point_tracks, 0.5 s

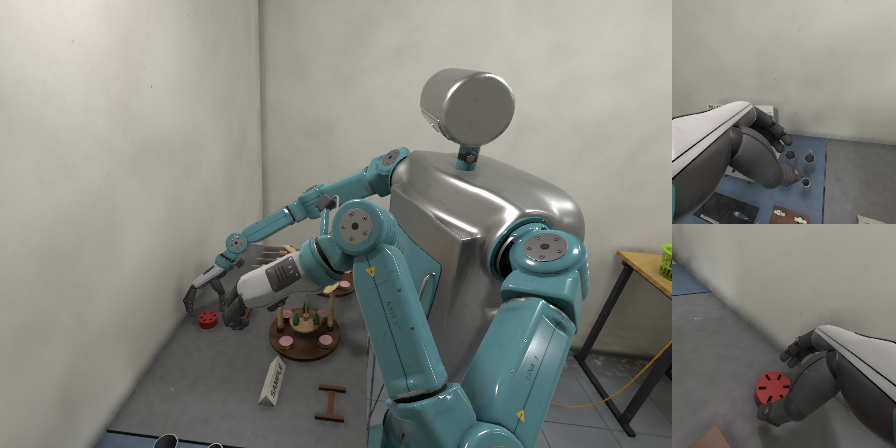R -395 262 1063, 5 100 5, -96 6 -28, 69, tips 15 5 124, 21 88 126, 4 89 125. L -119 130 525, -31 60 74, 85 -18 50, 31, tips 15 -23 125, 22 -69 125, 4 -70 125. Base. Camera 784, 7 -89 -44
0: (203.3, 269.9, 1.057)
1: (221.2, 306.9, 1.076)
2: (190.3, 310.7, 1.050)
3: (0.015, 0.005, 0.124)
4: (0.021, 0.088, 0.126)
5: (0.004, 0.089, 0.125)
10: (270.0, 269.3, 0.436)
11: (272.3, 303.8, 0.538)
12: (239.6, 314.1, 0.512)
13: (0.015, -0.023, 0.125)
14: (0.022, -0.069, 0.125)
15: (0.004, -0.070, 0.125)
base: (0.000, 0.000, 0.000)

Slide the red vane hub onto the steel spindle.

0: (203.8, 278.0, 1.069)
1: (221.6, 314.4, 1.088)
2: (191.0, 318.3, 1.063)
3: (0.015, 0.004, 0.124)
10: (269.8, 269.0, 0.436)
11: (272.3, 303.5, 0.538)
12: (239.3, 314.0, 0.512)
14: (0.022, -0.070, 0.125)
